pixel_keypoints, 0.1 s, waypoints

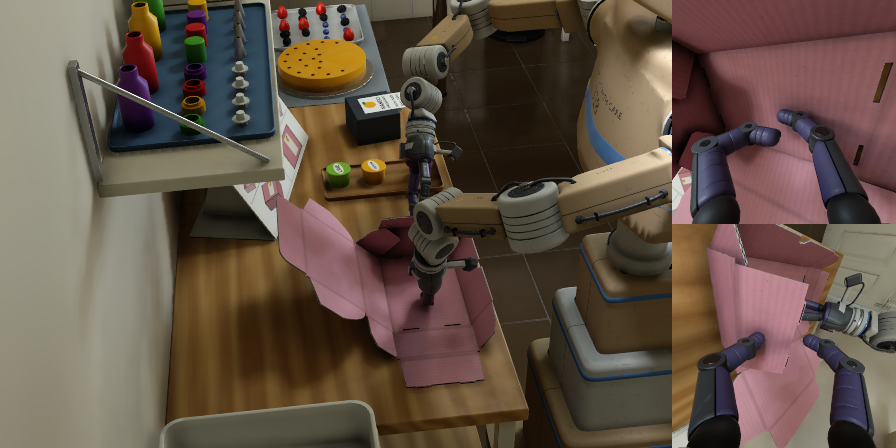R 162 -27 1908, -4 98 -22, 17 -21 -96, 45, tips 0 -31 146, 0 30 147. L 172 136 1876, 2 48 88, 8 87 -48, 0, tips 0 0 146, 0 -12 108. Base. Camera 1237, -6 -81 -59

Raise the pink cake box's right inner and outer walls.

R581361489575452499582449501t500501500i500500500 L592557497589610496587589498t500516506i500500500 B500500500
